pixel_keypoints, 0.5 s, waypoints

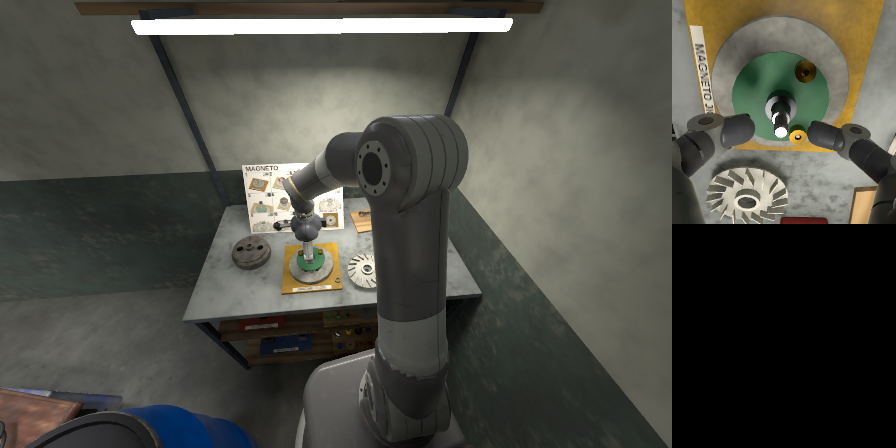R -96 93 816, 0 69 72, -10 -72 69, 43, tips 0 -37 162, 30 123 158, 0 30 160, -30 124 157. Camera 751, 0 -71 -70

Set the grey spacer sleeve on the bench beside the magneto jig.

R471516539474555541474538530t500503496i500501499m500502500r500501500
